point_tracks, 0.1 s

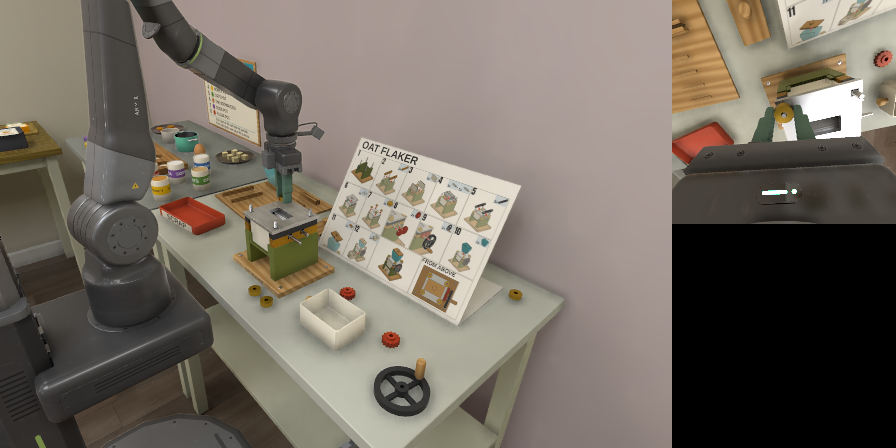R -124 -69 1006, -2 88 47, 50 42 -76, 27. Base. Camera 1431, 2 -88 -47
0: (281.1, 145.5, 0.950)
1: (279.2, 190.7, 1.024)
2: (287.2, 197.8, 0.989)
base: (0.000, 0.000, 0.000)

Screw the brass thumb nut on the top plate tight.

0: (281.3, 145.7, 0.950)
1: (278.5, 190.1, 1.028)
2: (288.2, 198.8, 0.985)
